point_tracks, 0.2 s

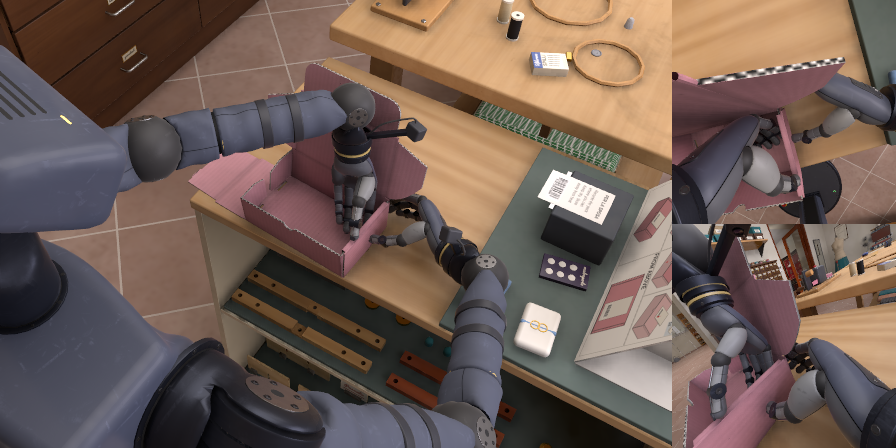R 79 -7 1229, -87 3 48, 22 -86 46, 61, tips 15 9 124, 21 85 125, 4 85 125, -13 85 121, -27 87 109. L 38 12 1192, -11 99 6, -19 4 -98, 59, tips 14 -13 125, 21 -89 126, 4 -85 125, -12 -85 121, -27 -87 109. Base. Camera 1800, 3 -62 -78
0: (445.4, 216.1, 1.171)
1: (375.4, 238.9, 1.210)
2: (384.4, 199.2, 1.248)
3: (0.015, 0.009, 0.124)
4: (0.021, 0.085, 0.125)
5: (0.004, 0.085, 0.125)
6: (-0.013, 0.085, 0.121)
7: (-0.027, 0.087, 0.109)
10: (365.2, 159.1, 1.185)
11: (353.6, 230.9, 1.154)
12: (361.2, 228.8, 1.231)
13: (0.014, -0.013, 0.125)
14: (0.021, -0.089, 0.126)
15: (0.004, -0.085, 0.125)
16: (-0.012, -0.085, 0.121)
17: (-0.027, -0.087, 0.109)
base: (0.000, 0.000, 0.000)

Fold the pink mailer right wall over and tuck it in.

0: (442.0, 217.8, 1.170)
1: (372.8, 236.5, 1.212)
2: (380.1, 204.2, 1.242)
3: (0.019, 0.015, 0.124)
4: (0.021, 0.084, 0.125)
5: (0.004, 0.084, 0.125)
10: (365.9, 162.3, 1.185)
11: (355.3, 233.6, 1.159)
12: (360.9, 232.5, 1.220)
13: (0.014, -0.021, 0.124)
14: (0.025, -0.087, 0.126)
